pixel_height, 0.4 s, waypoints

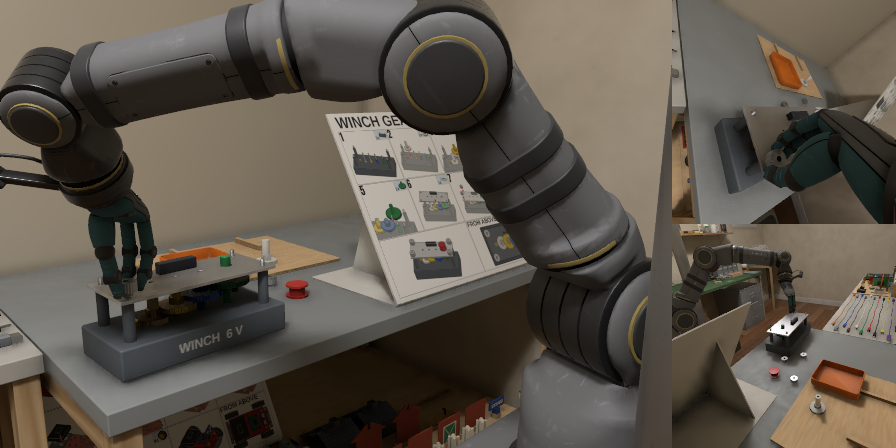R -220 187 607, 0 100 0, 22 0 98, 16, tips 12 24 104, 20 53 106, 5 53 106. Base. Camera 290, 0 20 98, 100 1 0

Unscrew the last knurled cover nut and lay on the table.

R125282102499486500484t502517495i498490497m500491496 B500500500
